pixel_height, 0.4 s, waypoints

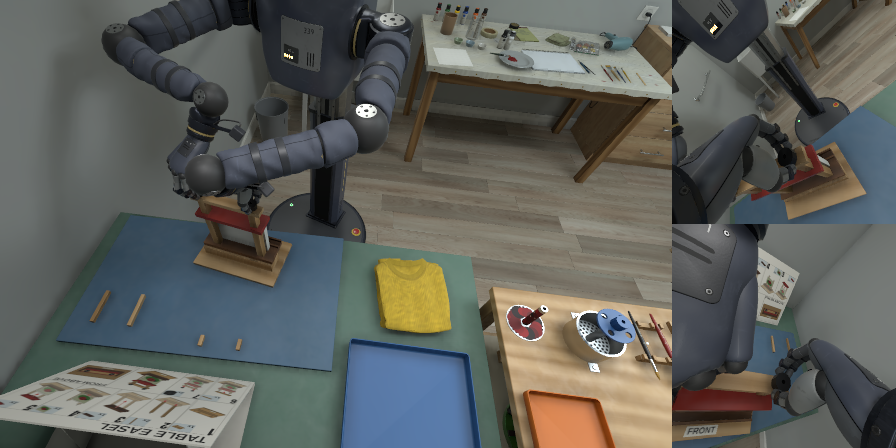R -301 626 566, 0 100 0, -62 0 -79, 21, tips 15 28 124, 24 63 125, 6 65 125, -10 43 56, -22 42 51. L -168 626 526, 0 100 1, -20 1 -98, 21, tips 15 -29 124, 24 -65 125, 6 -65 125, -10 -43 56, -22 -42 51. Base. Camera 922, 5 80 60, 100 -6 0

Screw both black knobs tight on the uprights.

R198189296500500501485t502515496i498493498m500493497r500500500l500500500 L250203297499500500485t500478492i498512496m500512495r500500500l500500500
